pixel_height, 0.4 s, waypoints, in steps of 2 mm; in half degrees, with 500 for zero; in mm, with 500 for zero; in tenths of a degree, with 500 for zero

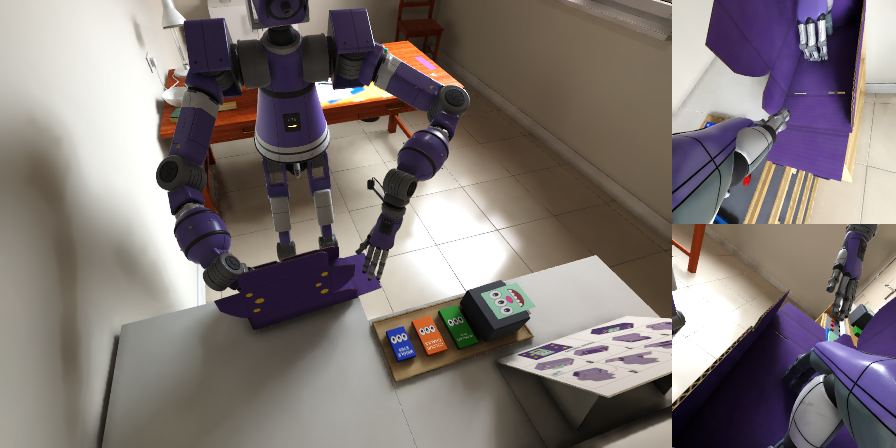R -174 828 462, 1 100 -1, 95 0 31, 77, tips 15 1 124, 21 94 125, 4 92 124, -13 93 122. L 126 765 590, 12 96 24, 42 -27 87, 29, tips 59 -102 75, 26 -140 102, 4 -153 103, -18 -143 99. Base. Camera 1644, -1 75 67, 100 1 0

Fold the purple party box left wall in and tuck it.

R278299397500501506507t500501501i499502500m495512503r500500500 L381258434500500500499t497498499i500497496m500499499r500499498 B500500500
